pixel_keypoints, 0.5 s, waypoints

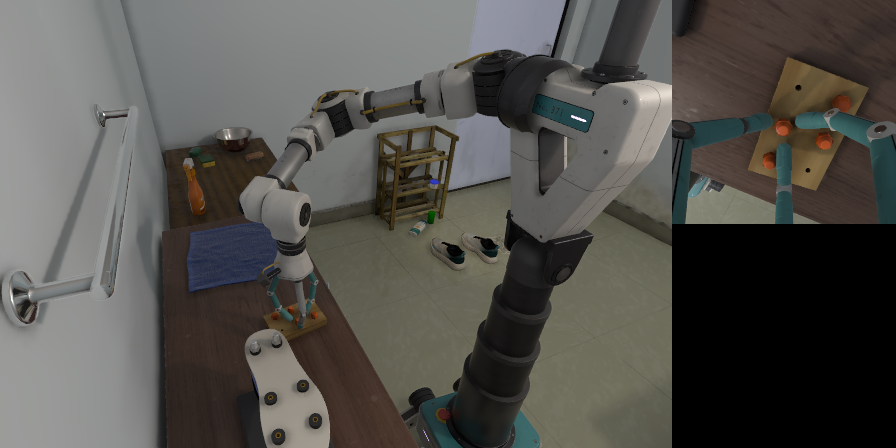R -89 221 886, 1 84 54, -33 -50 80, 26, tips 0 -20 200, 17 10 199, -17 10 200. Base. Camera 701, 0 -84 -54

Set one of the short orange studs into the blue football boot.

R459584505464650511460635499t500506500i495498500m505498500
